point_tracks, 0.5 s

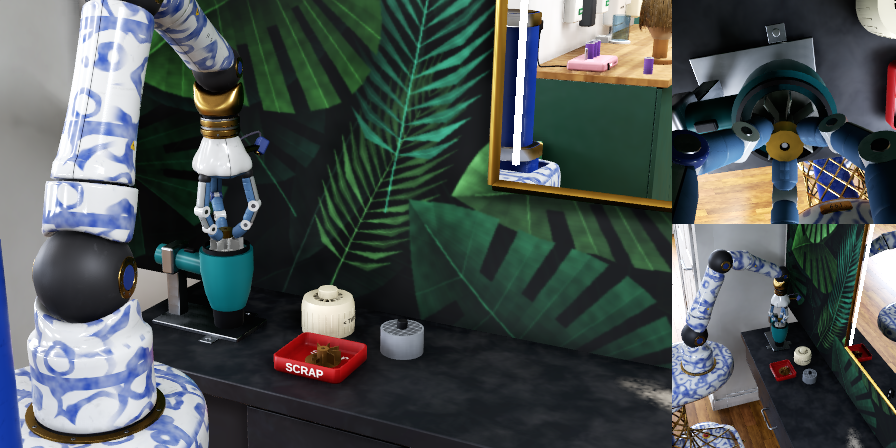R -173 7 1537, 1 95 30, 38 28 -88, 19, tips 0 -17 147, 15 10 146, -15 9 147. Base. Camera 1481, 0 -95 -30
0: (220.7, 152.3, 1.500)
1: (220.9, 223.8, 1.554)
2: (227.9, 230.8, 1.520)
3: (0.000, -0.017, 0.147)
4: (0.015, 0.010, 0.146)
5: (-0.015, 0.009, 0.147)
base: (0.000, 0.000, 0.000)

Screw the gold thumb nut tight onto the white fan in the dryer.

0: (220.7, 151.8, 1.500)
1: (224.3, 222.8, 1.556)
2: (224.1, 231.0, 1.516)
3: (0.000, -0.019, 0.147)
4: (0.016, 0.010, 0.146)
5: (-0.016, 0.010, 0.147)
